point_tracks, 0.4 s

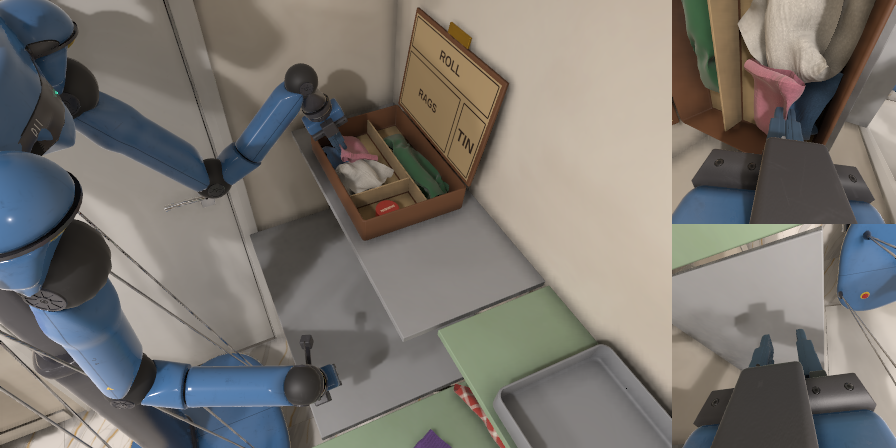R -24 374 1100, 19 28 94, -92 40 7, 35. L 10 -205 1198, 39 51 77, -86 51 10, 4. Base. Camera 1196, -5 -65 -75
0: (313.3, 382.0, 0.987)
1: (335.6, 375.5, 1.099)
2: (314.6, 384.1, 1.102)
10: (319.7, 112.1, 1.105)
11: (335.0, 146.4, 1.199)
12: (342.9, 141.6, 1.196)
base: (0.000, 0.000, 0.000)

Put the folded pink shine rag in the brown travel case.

10: (319.4, 112.7, 1.106)
11: (335.2, 146.6, 1.199)
12: (341.9, 142.5, 1.197)
